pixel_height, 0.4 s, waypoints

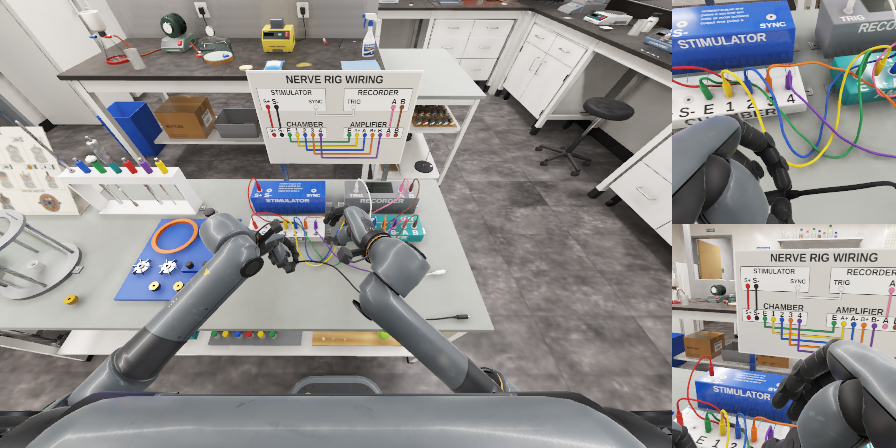R -15 447 332, -61 74 28, 9 -28 96, 27, tips 16 25 124, 26 69 125, 6 68 125, -13 40 66. L -108 553 295, 53 79 -30, 14 -43 -89, 0, tips 16 -36 107, 25 -56 109, 6 -45 63, -14 -43 57. Base. Head 0 52. Camera 662, 0 79 62, 100 0 0

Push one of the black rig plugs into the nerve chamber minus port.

R323229200500500500501t500500499i500500499m500501500r500500500 L306248129488508474500t503491497i499509495m500500500r500500500 B500500500
